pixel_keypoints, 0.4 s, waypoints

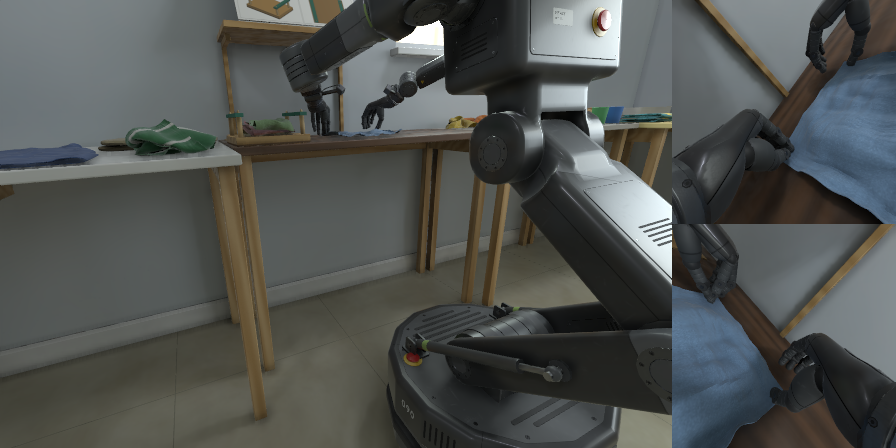R 144 -401 1319, -21 84 49, -73 -47 50, 37, tips 15 21 124, 21 73 125, 4 73 125, -12 74 122, -28 75 109. L -41 -360 1243, 7 84 54, -17 54 -82, 0, tips 13 -47 123, 22 -51 126, 4 -52 125, -13 -47 122, -28 -49 109. Base. Camera 848, -3 -95 -32

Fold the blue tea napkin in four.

R541308498540357496527348501t498496501i500500500m500501500r500500500l500500500 L486310498488359498489357498t504483492i498514494m500505497r500500500l500500500 B500500500
